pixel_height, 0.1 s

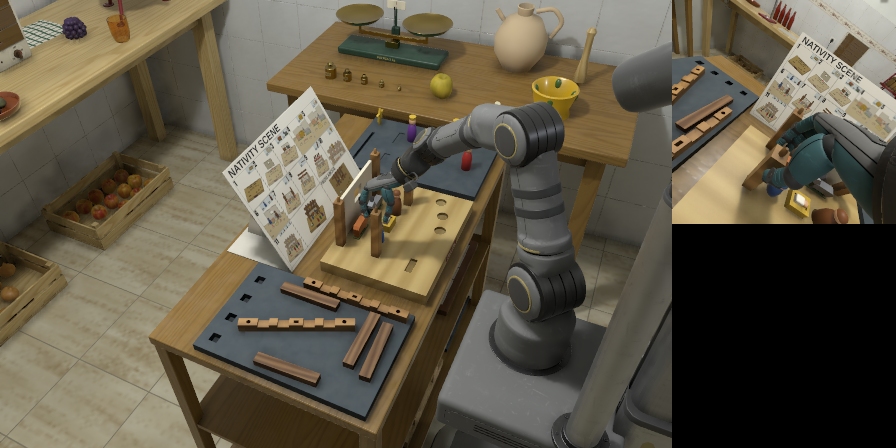R 49 888 1015, -10 97 -22, -88 2 48, 33, tips 12 15 105, 18 60 106, 3 61 106. Base. Camera 1052, -3 67 74, 100 5 0

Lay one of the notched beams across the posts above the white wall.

R375214164500500500504t500499500i500504500m500503500 B500500500
